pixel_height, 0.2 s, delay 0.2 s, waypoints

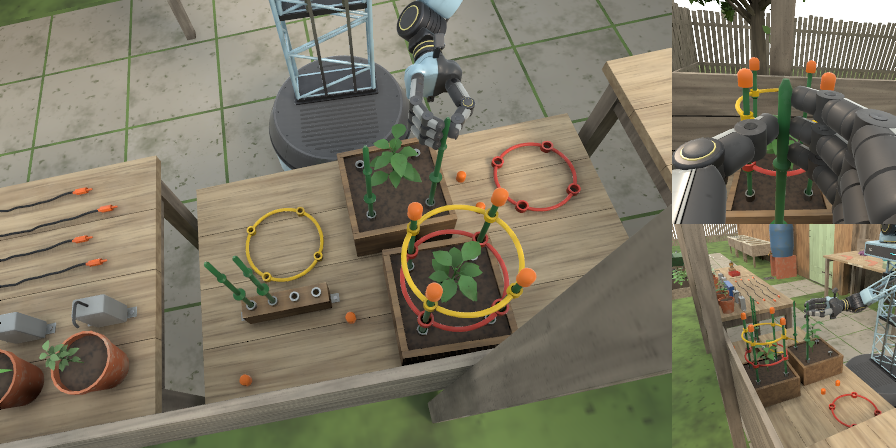R 129 737 534, 8 0 -100, -100 -1 -8, 6, tips 0 -16 176, 30 13 178, 0 14 178, -30 14 177. Base. Camera 1158, -10 90 42, 99 11 0

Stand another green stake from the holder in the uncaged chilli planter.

R441139385501502501494t500519492i500487494m500486494r500489495 B500500500
